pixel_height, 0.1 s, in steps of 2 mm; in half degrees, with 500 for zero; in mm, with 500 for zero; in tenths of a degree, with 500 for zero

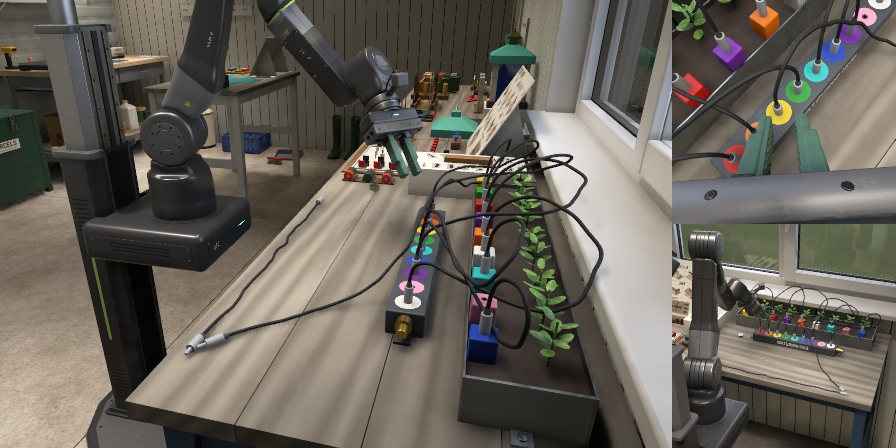R 138 278 913, 33 75 -57, -87 0 -49, 19. Base. Camera 1278, 0 39 92, 100 1 0

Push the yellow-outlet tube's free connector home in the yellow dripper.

R401155515509489506500 B500500500
